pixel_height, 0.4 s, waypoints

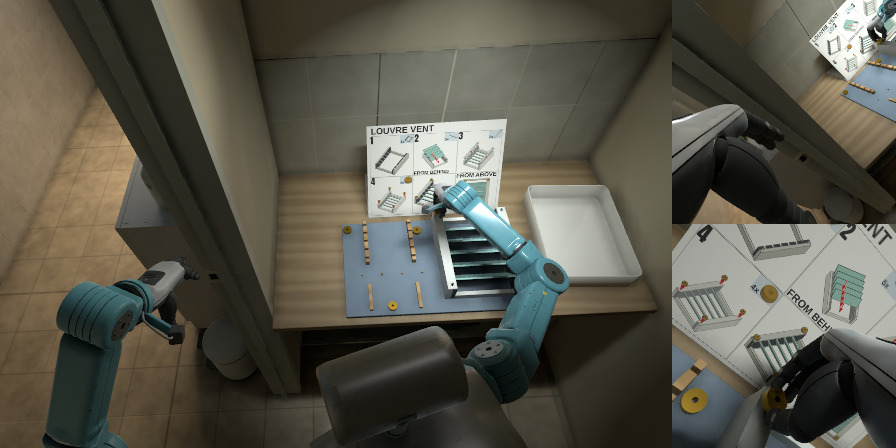R 270 1122 825, 0 100 0, 2 0 100, 16, tips 10 31 123, 21 63 125, 3 60 124. L -290 707 331, 0 100 0, -8 0 -100, 96, tips 15 12 123, 21 -106 124, 4 -106 125. Base. Camera 1216, -3 82 57, 100 4 0

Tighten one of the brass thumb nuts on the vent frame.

R438209094501591500485t505519493i499486495m501494497 L182304509500500501500 B500500500
